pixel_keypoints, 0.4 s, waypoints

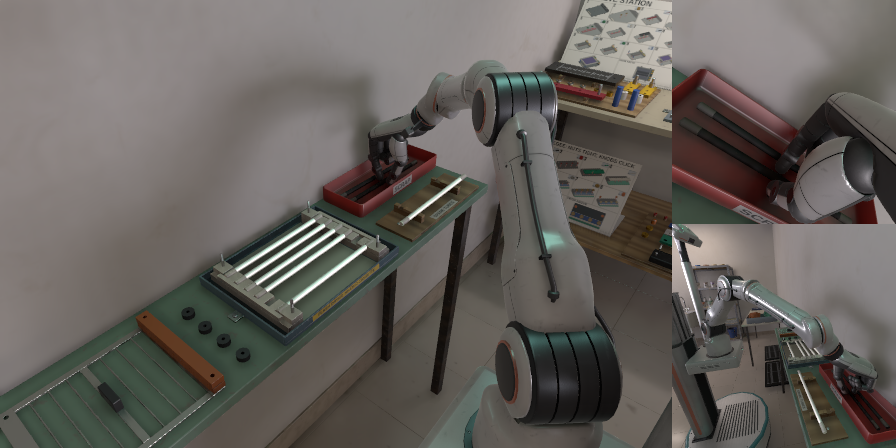R 130 -124 1343, -1 79 61, -71 -43 55, 1, tips 22 51 176, 22 86 179, 9 61 105, -14 58 92, -30 55 84. Base. Camera 1570, -2 -81 -58

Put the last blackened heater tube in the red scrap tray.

R552366499554431497545424501t499490502i500500499m500500501r500499500l501500500 B500500500
